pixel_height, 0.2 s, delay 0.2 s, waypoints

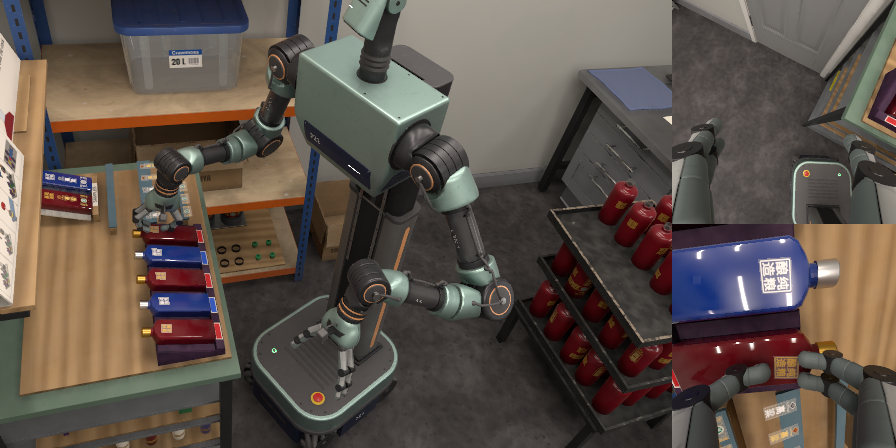R -339 1247 1148, -25 97 -7, -94 -26 -22, 25, tips 0 -21 129, 12 21 130, -12 20 130. L 108 1119 679, -32 90 -29, -68 0 73, 126, tips 0 75 145, 12 -74 147, -12 -74 147. Base. Camera 1331, 9 71 70, 99 -13 0

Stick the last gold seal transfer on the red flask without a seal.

R155229082500500500499t500500501i500499500m500500500 L317366212500500499500 B500500500
